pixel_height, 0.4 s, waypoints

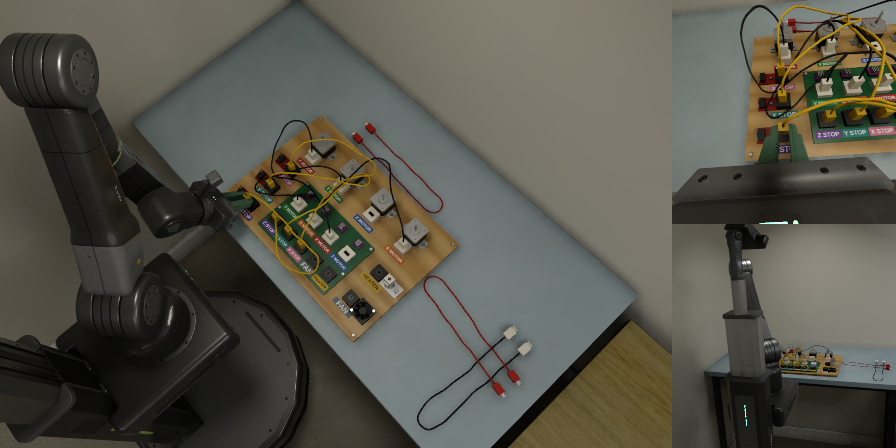R -291 1178 531, 50 74 45, 67 0 -74, 13. Base. Camera 1237, -7 93 37, 100 7 0

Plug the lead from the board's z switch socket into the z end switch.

R244200050499501499487 B500500500
